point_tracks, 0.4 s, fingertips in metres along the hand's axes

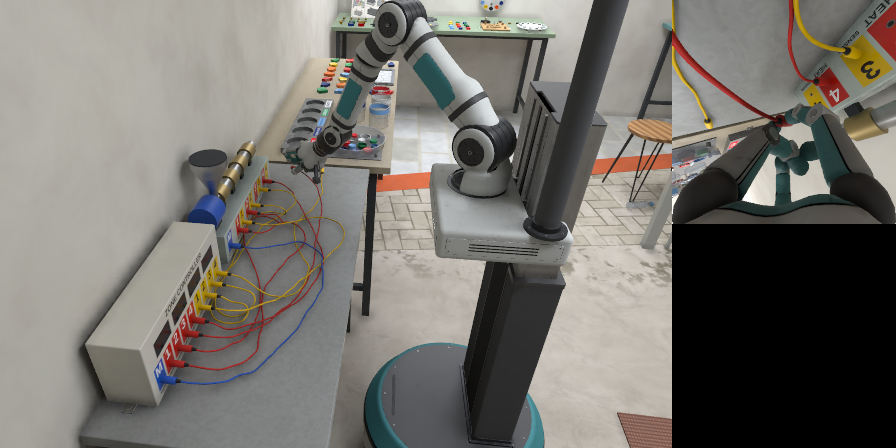R -134 -190 1683, -55 33 76, -55 -84 -3, 38, tips 0 28 100, 11 0 144, 15 20 106, -17 21 107, -14 0 146. Base. Camera 872, 0 -83 -56
0: (314.3, 152.0, 1.592)
1: (300.6, 174.6, 1.684)
2: (291.3, 160.4, 1.683)
3 thumb: (0.000, 0.028, 0.100)
4 index: (0.011, 0.000, 0.144)
5 middle: (0.015, 0.020, 0.106)
6 ring: (-0.017, 0.021, 0.107)
7 little: (-0.014, 0.000, 0.146)
base: (0.000, 0.000, 0.000)

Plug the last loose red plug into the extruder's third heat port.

0: (308.6, 157.4, 1.552)
1: (291.4, 183.7, 1.627)
2: (279.2, 171.0, 1.615)
4 index: (-0.007, 0.002, 0.133)
6 ring: (-0.016, 0.022, 0.108)
7 little: (0.006, 0.002, 0.133)
